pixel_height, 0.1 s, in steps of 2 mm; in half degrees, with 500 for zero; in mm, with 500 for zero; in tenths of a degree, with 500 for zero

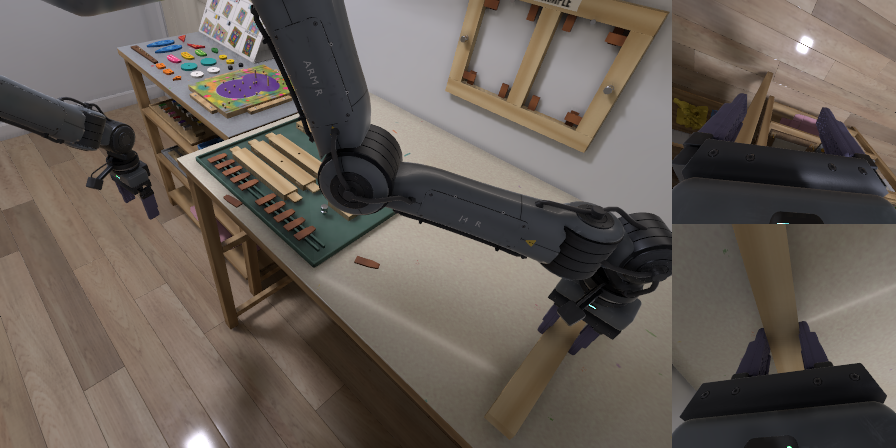R 397 539 322, -1 100 0, -70 -1 72, 40. L -479 701 767, 0 100 0, -81 0 58, 94. Base. Camera 1395, 4 69 72, 100 -6 0

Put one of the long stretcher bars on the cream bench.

R562343421500502499488 L140204347500500500500
